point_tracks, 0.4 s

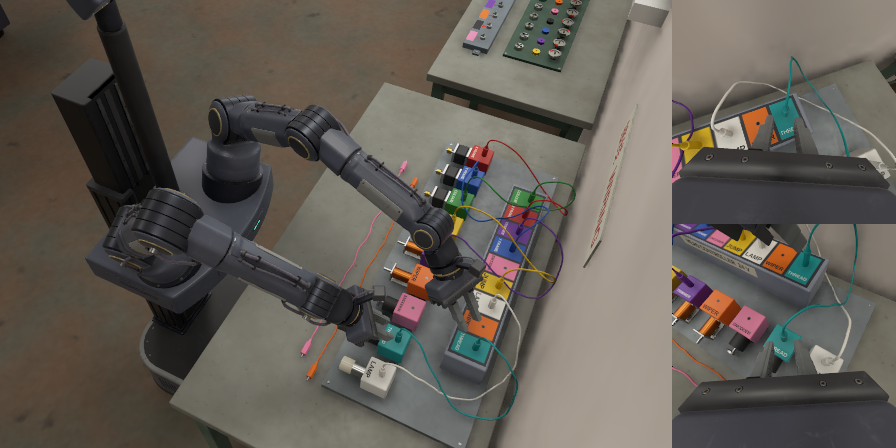R 105 222 1248, 62 39 68, 16 79 -60, 28. L 279 202 1228, 40 86 32, -78 50 -36, 28. Base. Camera 1262, 0 -60 -80
0: (350.0, 311.0, 1.167)
1: (381.8, 317.3, 1.263)
2: (386.5, 337.5, 1.234)
10: (448.9, 271.8, 1.189)
11: (460.1, 325.9, 1.219)
12: (476.2, 312.9, 1.237)
base: (0.000, 0.000, 0.000)

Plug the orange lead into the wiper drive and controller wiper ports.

0: (347.9, 307.3, 1.154)
1: (378.7, 315.5, 1.251)
2: (383.5, 334.3, 1.223)
10: (448.1, 262.8, 1.182)
11: (458.4, 316.4, 1.217)
12: (473.9, 304.4, 1.232)
